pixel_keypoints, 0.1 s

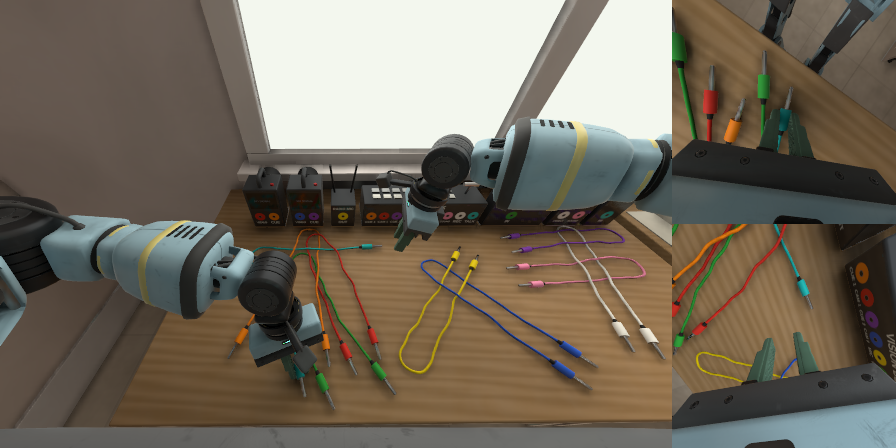R 146 37 519, -17 67 72, 17 -70 69, 27. L -70 268 422, 12 88 45, -93 26 -25, 13. Base. Head 0 46. Camera 504, 0 -70 -72

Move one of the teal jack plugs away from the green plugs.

R586465501 L447644490456714495467707488 B500500500
